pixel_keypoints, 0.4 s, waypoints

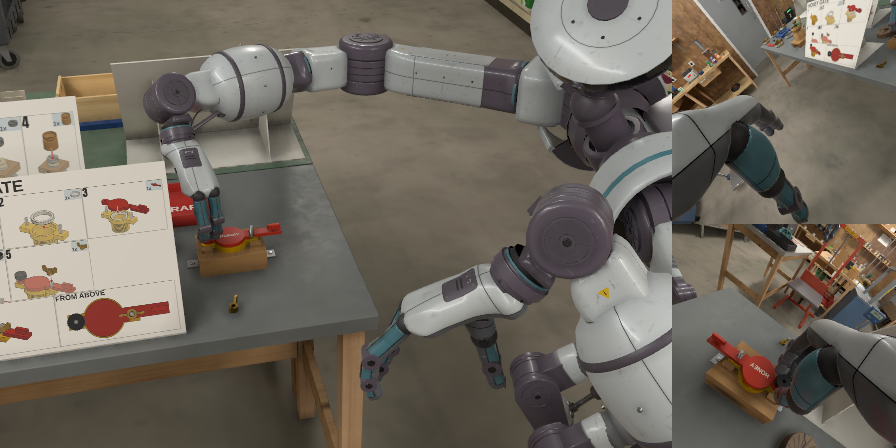R -249 6 1516, 1 85 53, 36 50 -79, 18, tips 20 38 153, 34 77 154, 9 77 154. L 117 179 928, -1 83 55, 100 0 1, 119, tips 21 14 152, 30 -130 154, 6 -130 154. Base. Camera 925, 0 -83 -55

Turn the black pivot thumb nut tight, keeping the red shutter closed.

R366421501373500495366508503t502509498i499496499m500498499 L606607500656726500539727500 B500500500
